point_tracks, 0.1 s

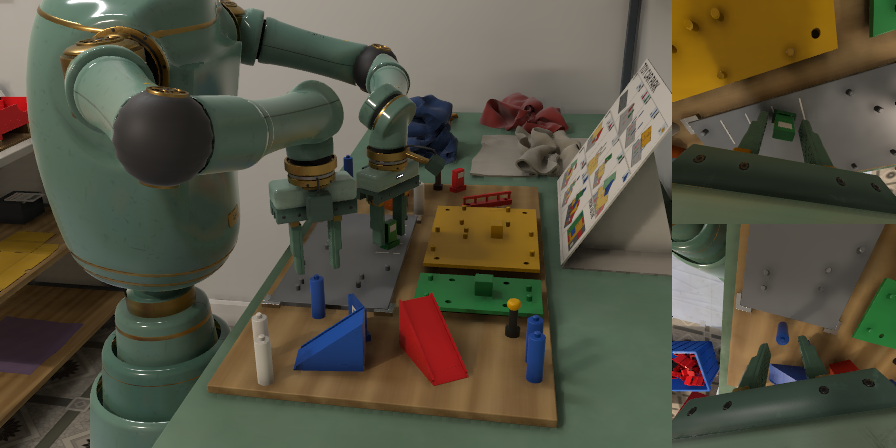R -27 52 1027, 5 92 39, 96 -15 23, 40. L 90 15 1249, 4 92 39, -68 31 -67, 44. Base. Camera 1338, -4 -92 -38
0: (310.9, 179.4, 0.980)
1: (295.3, 263.8, 1.020)
2: (336.5, 257.1, 1.033)
10: (387.1, 164.5, 1.202)
11: (375.9, 237.7, 1.227)
12: (399.5, 225.8, 1.270)
base: (0.000, 0.000, 0.000)

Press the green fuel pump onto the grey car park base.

10: (387.2, 165.0, 1.202)
11: (376.0, 238.2, 1.227)
12: (399.6, 226.2, 1.270)
